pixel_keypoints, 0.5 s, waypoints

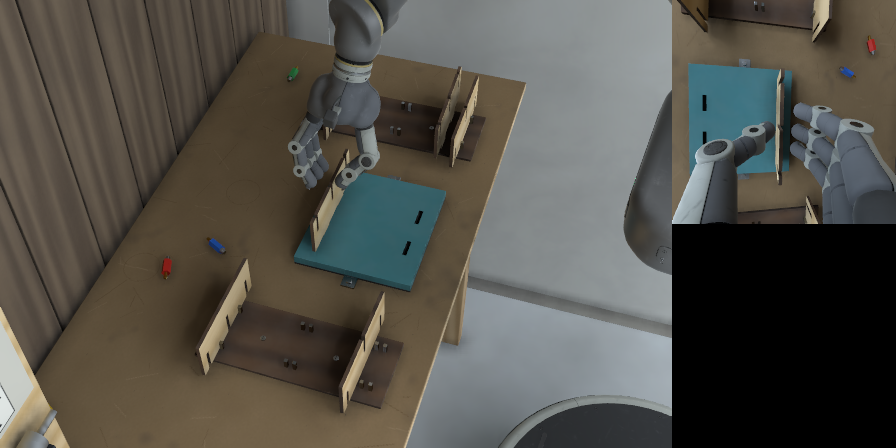R -10 -86 1565, -18 83 53, -93 -32 17, 21, tips 0 -24 176, 30 21 178, 0 20 178, -30 21 178. Base. Camera 2083, -3 -67 -74

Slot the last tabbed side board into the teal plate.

R523280478513383483495367486t500507498i500496499m500496500r500495499 B500500500
